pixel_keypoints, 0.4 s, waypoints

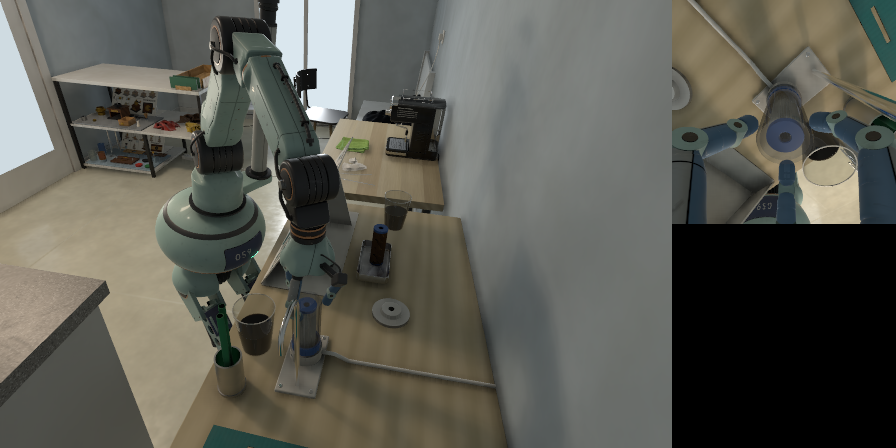R -55 144 723, -6 84 54, -99 3 -14, 57, tips 0 -37 146, 34 17 146, -29 20 146. Base. Camera 1523, 5 -84 -54

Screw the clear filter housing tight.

R467492470490576467443574477t500493501i505505500m490502500 B500500500
